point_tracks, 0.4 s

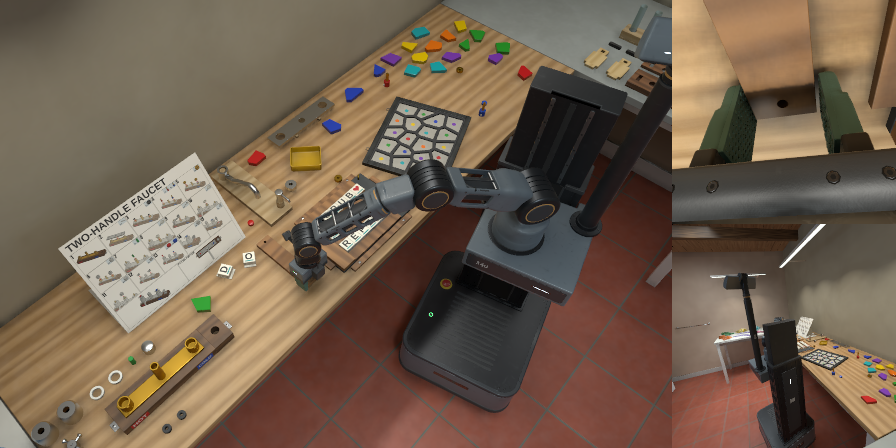R -73 150 1604, 1 58 82, 68 -60 42, 50. Base. Camera 1419, -1 -57 -82
0: (306.5, 253.7, 1.506)
1: (300.0, 284.7, 1.589)
2: (317.4, 268.6, 1.619)
base: (0.000, 0.000, 0.000)

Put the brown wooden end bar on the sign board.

0: (306.6, 253.6, 1.506)
1: (302.1, 282.7, 1.593)
2: (315.6, 270.3, 1.615)
